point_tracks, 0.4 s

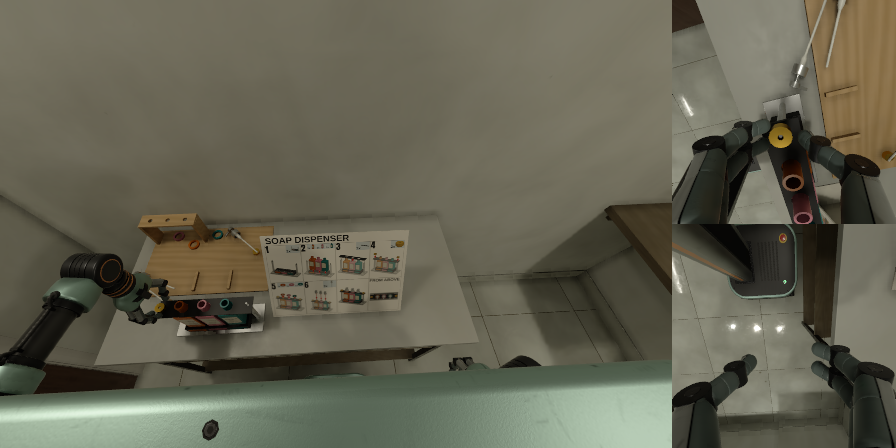R 299 391 614, 0 56 83, -5 -83 56, 59, tips 0 -39 145, 12 38 146, -12 38 146. L -486 224 717, 0 56 83, 24 -80 55, 30, tips 0 24 145, 12 -23 147, -12 -23 146. Base. Camera 1685, 0 -56 -83
0: (486.4, 387.4, 0.514)
1: (467.6, 410.1, 0.591)
2: (456.8, 370.0, 0.636)
3: (0.000, -0.039, 0.145)
4: (0.012, 0.038, 0.146)
5: (-0.012, 0.038, 0.146)
10: (129.7, 289.3, 0.617)
11: (163.5, 296.0, 0.730)
12: (152.5, 313.6, 0.703)
13: (0.000, 0.024, 0.145)
14: (0.012, -0.023, 0.147)
15: (-0.012, -0.023, 0.146)
base: (0.000, 0.000, 0.000)

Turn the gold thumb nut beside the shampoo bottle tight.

0: (486.5, 387.3, 0.514)
1: (467.8, 410.2, 0.591)
2: (456.8, 369.8, 0.636)
4: (0.012, 0.039, 0.147)
5: (-0.012, 0.039, 0.147)
10: (129.9, 289.0, 0.618)
11: (161.6, 299.1, 0.725)
12: (155.0, 310.0, 0.708)
13: (0.000, 0.013, 0.145)
14: (0.012, -0.011, 0.147)
15: (-0.012, -0.012, 0.146)
